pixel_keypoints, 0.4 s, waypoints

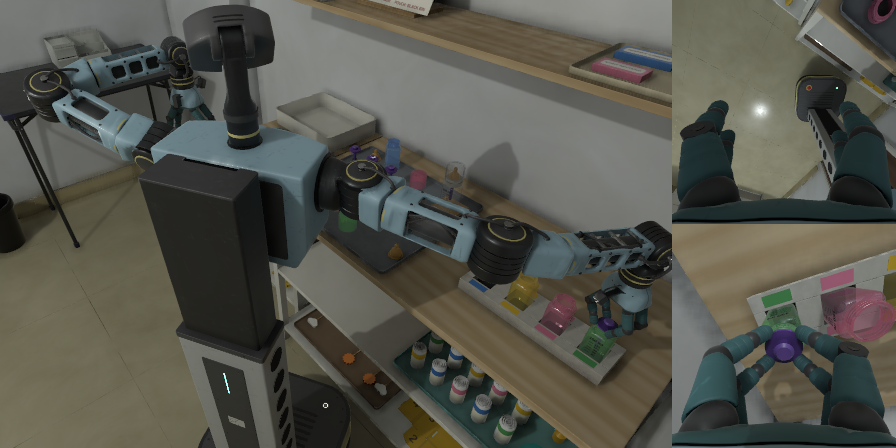R 578 211 968, 0 78 62, -40 -57 72, 22, tips 19 -19 130, 19 19 130, -19 18 130, -19 -18 130. L -404 -262 1296, 0 78 62, 94 21 -27, 112, tips 19 66 131, 19 -66 131, -19 -66 131, -19 66 131. Base. Camera 893, 0 -78 -62

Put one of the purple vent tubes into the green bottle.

R792588501779659498760635504t500496500i500505500m500505500r500495500 L349300500 B500500500
